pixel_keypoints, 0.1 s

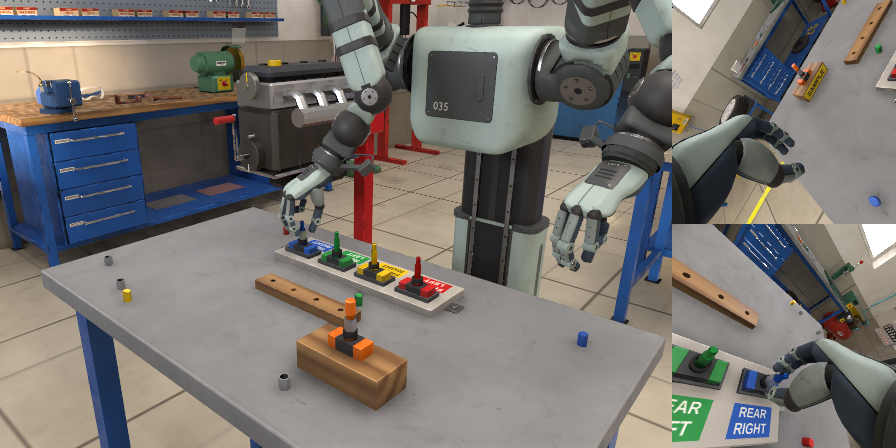R -59 7 1012, 0 94 34, -94 12 -32, 18, tips 12 24 104, 20 55 105, 5 55 105, -8 33 55. L 289 39 654, 1 94 35, 84 -19 51, 22, tips 12 -22 105, 20 -56 105, 5 -56 105, -9 -34 55. Base. Camera 411, 0 -94 -34

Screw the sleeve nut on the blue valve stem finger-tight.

R465410502477501507457508494t500500500i500500500m500500500r500500500 L755401500749542498730552502t500500500i500500500m500501500r500500500 B500500500
